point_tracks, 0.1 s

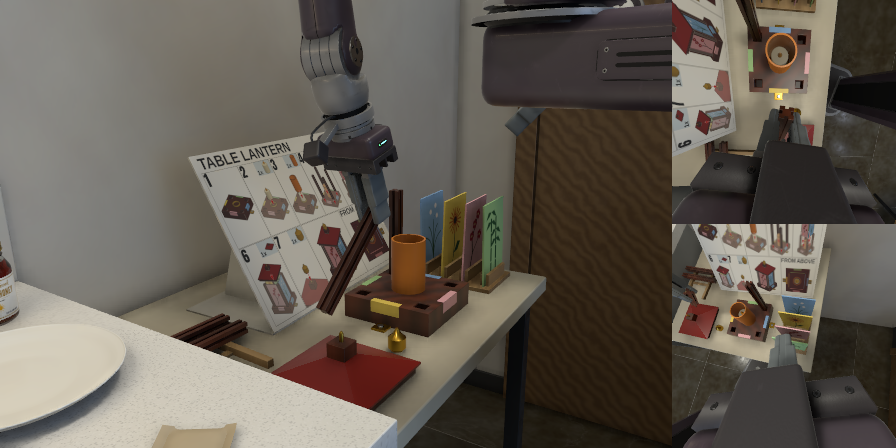R 305 -167 965, -63 69 36, 26 -25 93, 0. L 53 -18 807, 26 85 45, 72 14 -68, 17. Base. Camera 387, -3 -97 -26
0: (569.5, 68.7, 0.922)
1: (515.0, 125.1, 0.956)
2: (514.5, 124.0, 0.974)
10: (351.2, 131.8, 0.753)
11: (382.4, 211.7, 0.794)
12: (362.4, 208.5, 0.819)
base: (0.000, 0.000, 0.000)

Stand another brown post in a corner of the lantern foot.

0: (569.5, 68.7, 0.922)
1: (515.0, 125.1, 0.956)
2: (514.6, 124.0, 0.975)
10: (372.2, 123.4, 0.749)
11: (405.1, 195.2, 0.808)
12: (393.8, 193.6, 0.822)
